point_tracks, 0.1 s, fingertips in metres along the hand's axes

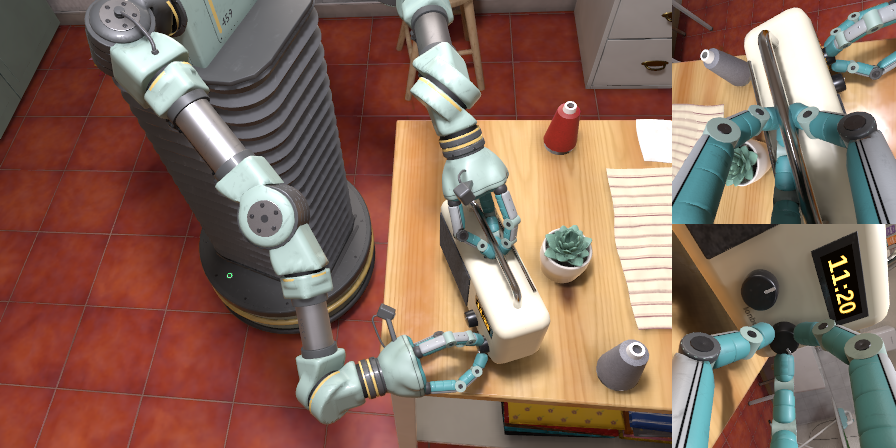R 213 190 905, 96 -28 3, 12 31 -94, 20, tips 0 -18 146, 16 9 146, -16 9 146. L 236 34 859, 36 90 23, -92 39 -7, 0, tips 0 11 145, 4 -5 145, -4 1 144. Camera 965, -12 -52 -84
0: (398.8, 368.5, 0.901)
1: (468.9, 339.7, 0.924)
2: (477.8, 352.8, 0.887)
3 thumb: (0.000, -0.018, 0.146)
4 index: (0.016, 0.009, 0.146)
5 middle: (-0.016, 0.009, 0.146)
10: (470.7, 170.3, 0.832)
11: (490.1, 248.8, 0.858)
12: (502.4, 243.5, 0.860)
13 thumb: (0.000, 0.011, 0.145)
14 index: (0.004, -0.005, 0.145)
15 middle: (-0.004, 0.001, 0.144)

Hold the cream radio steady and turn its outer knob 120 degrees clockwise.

0: (398.7, 368.2, 0.901)
1: (470.4, 341.8, 0.917)
2: (475.9, 350.0, 0.893)
3 thumb: (0.000, -0.007, 0.141)
4 index: (0.003, 0.001, 0.139)
5 middle: (-0.002, 0.001, 0.139)
10: (470.3, 168.6, 0.830)
11: (482.8, 250.3, 0.855)
12: (509.0, 239.0, 0.858)
13 thumb: (0.000, -0.010, 0.133)
14 index: (-0.021, 0.012, 0.124)
15 middle: (0.021, 0.012, 0.124)
